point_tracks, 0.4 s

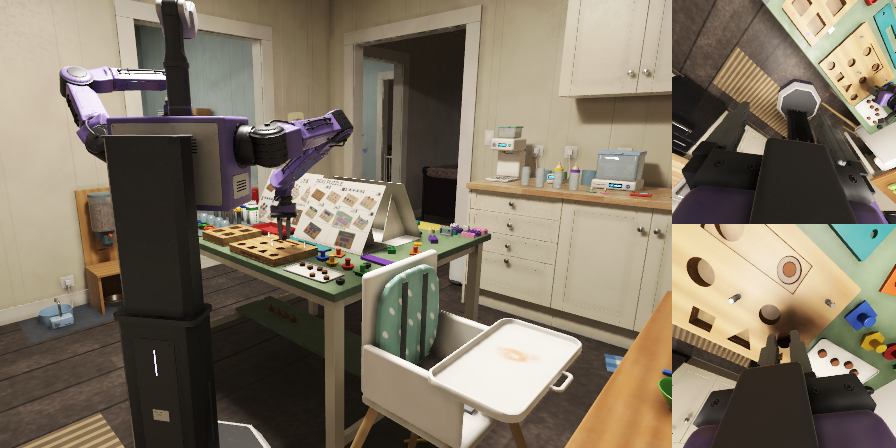R -197 43 1645, 1 98 22, 100 -1 0, 19. L -595 -331 1643, 0 97 23, 98 4 -18, 94. Base. Camera 504, 0 -97 -22
0: (282.4, 203.4, 1.619)
1: (278.4, 234.3, 1.645)
2: (288.6, 234.2, 1.645)
10: (176.9, 104.3, 1.616)
11: (193.4, 136.8, 1.633)
12: (166.1, 136.7, 1.653)
base: (0.000, 0.000, 0.000)

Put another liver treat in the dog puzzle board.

0: (277.9, 199.7, 1.743)
1: (274.5, 228.4, 1.770)
2: (283.3, 228.3, 1.770)
10: (176.9, 104.1, 1.615)
11: (193.4, 136.6, 1.632)
12: (166.1, 136.6, 1.652)
